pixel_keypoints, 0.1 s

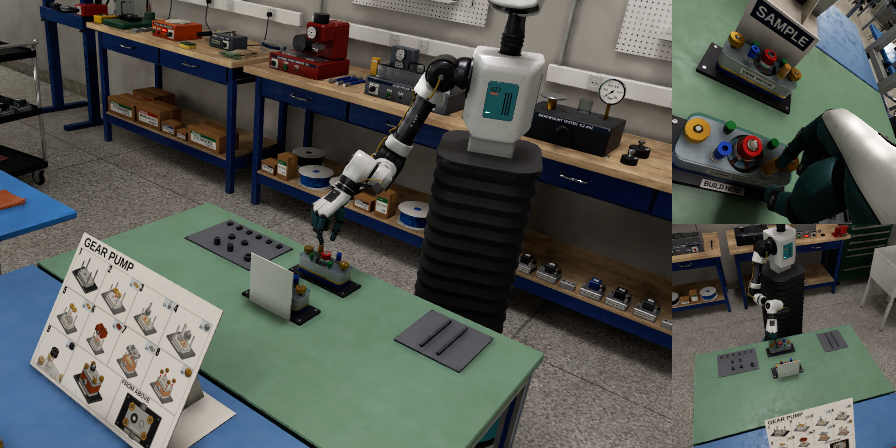R -25 39 1785, -11 90 42, -79 18 -59, 12, tips 15 28 124, 15 66 125, 6 43 74, -10 40 66, -22 40 59. Base. Camera 905, 9 -90 -43

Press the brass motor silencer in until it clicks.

R494464503494522502487525505t500499500i500500500m500500500r500500500l500500500 B500500500
